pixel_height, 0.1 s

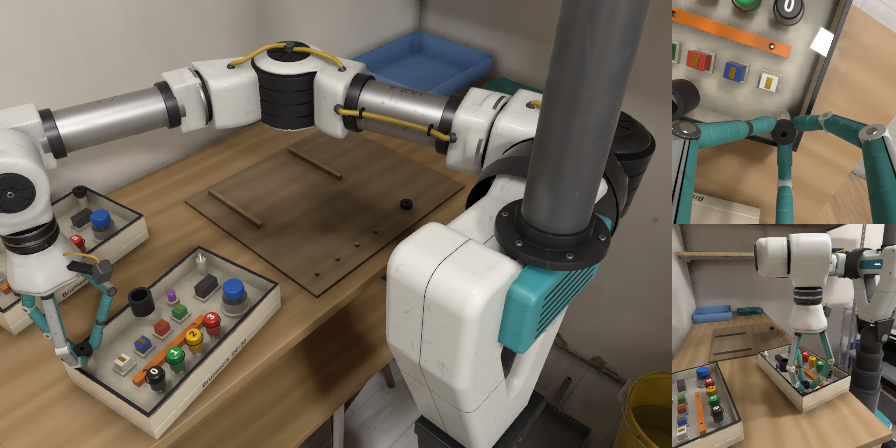R -347 640 497, 0 100 0, -71 0 -71, 18, tips 0 -15 198, 13 8 199, -13 8 199. Base. Camera 711, 0 64 77, 100 0 0

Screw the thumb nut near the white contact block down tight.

R081348072500503500485t500511496i480493492m518488492
